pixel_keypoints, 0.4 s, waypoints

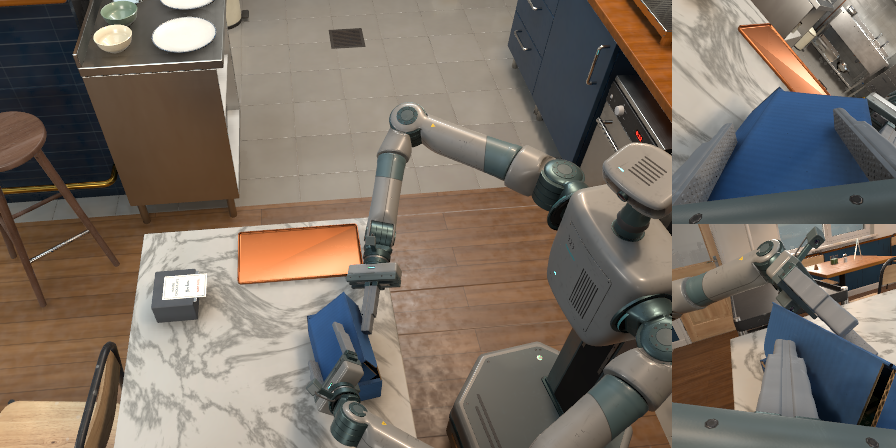R 74 249 1495, -16 84 -52, -92 7 39, 0. L -24 294 1497, -22 -43 88, 50 -82 -28, 108. Base. Camera 1439, -1 -66 -75

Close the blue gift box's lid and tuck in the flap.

R537596514535662515527662515 L506731504512655508476709499 B500500500
